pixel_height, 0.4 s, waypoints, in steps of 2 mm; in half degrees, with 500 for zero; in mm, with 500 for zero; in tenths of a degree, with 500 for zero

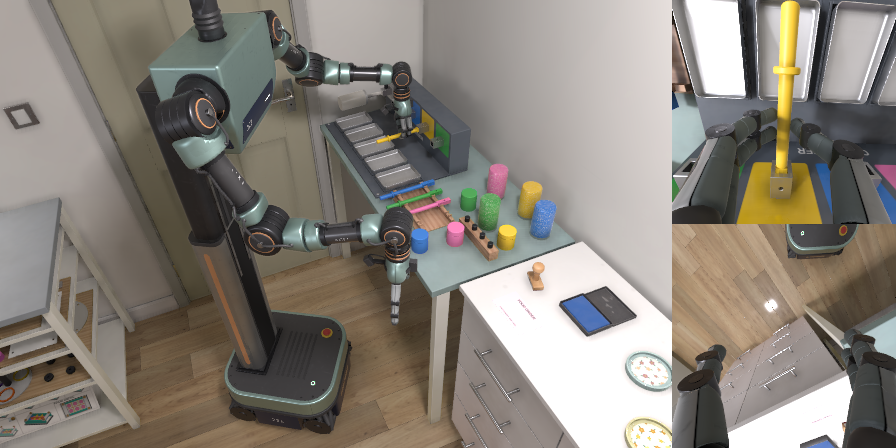R 58 988 818, 0 100 0, 22 0 98, 126, tips 0 -75 146, 12 74 147, -12 74 147. L 146 1011 1620, 0 100 3, -34 -2 94, 12, tips 0 15 146, 12 -15 147, -12 -15 147. Base. Camera 1976, -7 66 74, 99 10 0

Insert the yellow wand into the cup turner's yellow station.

R397294495t500500500i500500500m500500500 L401129490500500500521t500512500i500489500m500490500 B500499500
